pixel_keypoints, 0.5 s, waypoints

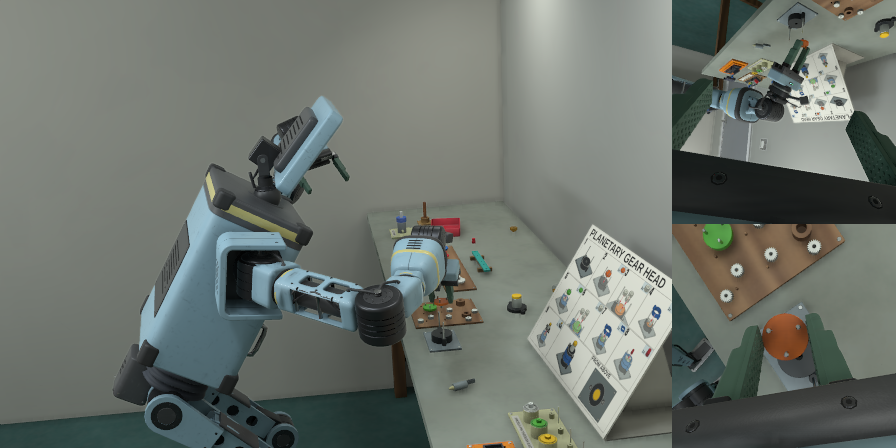R 261 182 1894, 24 69 68, 94 2 -35, 36. L -24 -114 2107, 49 74 -46, 86 -32 41, 110. Base. Camera 1645, -8 -95 -29

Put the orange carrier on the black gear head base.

R592576490592624489609625490 L470392500510427500470447500
